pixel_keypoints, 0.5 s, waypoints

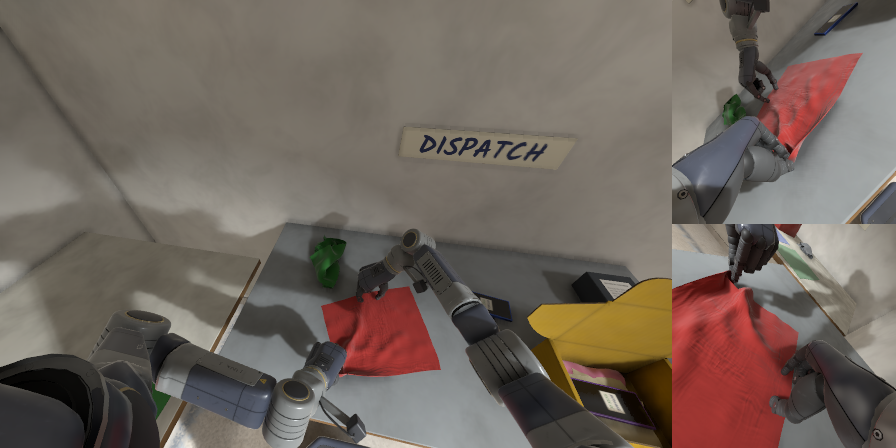R 104 228 746, 0 74 67, -99 11 -12, 21, tips 15 22 124, 15 73 126, 6 43 74, -10 40 66, -21 39 60. L -3 359 585, 3 69 72, -42 66 -62, 0, tips 15 -40 126, 16 -54 126, 7 -45 63, -10 -43 56, -22 -42 51. Base. Head 10 42. Camera 686, 0 -74 -67

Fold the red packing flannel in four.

R536569515537603513527605515t500500500i500500500m500500499r500500500l500501500 L497703488496732487499718488t501486495i502513495m500500501r500500500l501500500 B500500500
